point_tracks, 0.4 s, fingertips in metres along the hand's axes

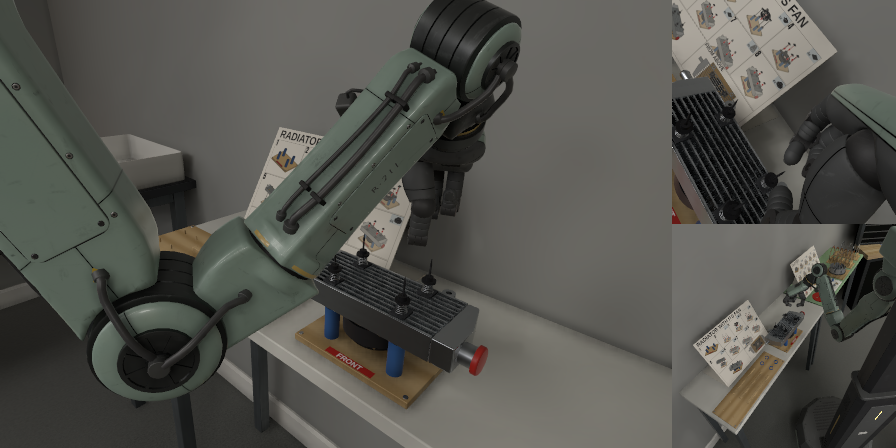R 107 15 552, -3 92 40, 23 -38 90, 13, tips 22 34 129, 23 79 130, 7 53 89, -13 49 79. Base. Camera 445, 4 -92 -39
0: (427.6, 143.6, 0.504)
1: (416.1, 239.6, 0.537)
2: (417.4, 229.4, 0.567)
3 thumb: (0.022, 0.034, 0.129)
4 index: (0.023, 0.079, 0.130)
5 middle: (0.007, 0.053, 0.089)
6 ring: (-0.013, 0.049, 0.079)
base: (0.000, 0.000, 0.000)

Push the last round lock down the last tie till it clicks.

done
